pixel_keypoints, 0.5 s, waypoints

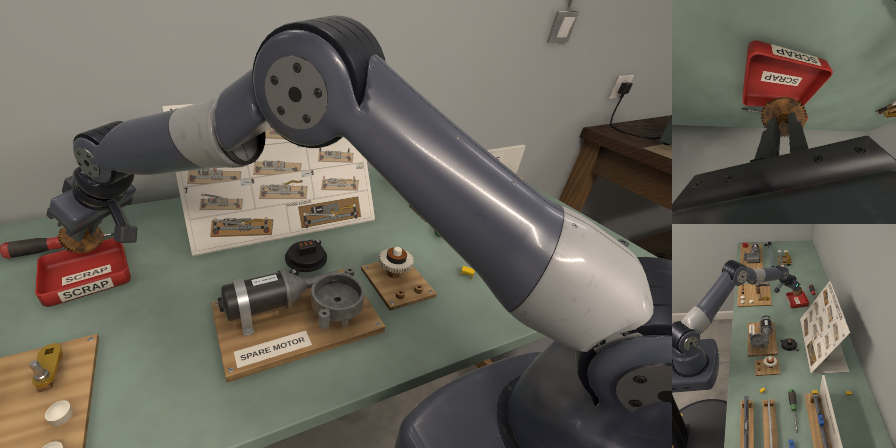R -436 11 645, -60 48 64, -40 51 -76, 15. Base. Camera 1359, 4 -83 -56

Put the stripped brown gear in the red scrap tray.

R263479529254525516244535534
